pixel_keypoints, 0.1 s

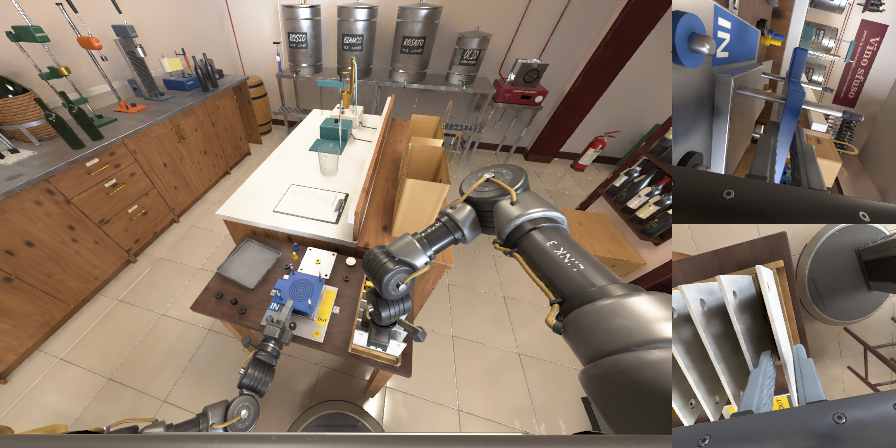R 108 305 612, 0 70 72, -26 69 -67, 19. L -152 267 735, 27 -64 72, 3 -74 -67, 14. Base. Head 0 46. Camera 1617, 0 -70 -72

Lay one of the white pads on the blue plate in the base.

R543640508538655507536677507 L437679521454622527455627514 B500500500 E500500
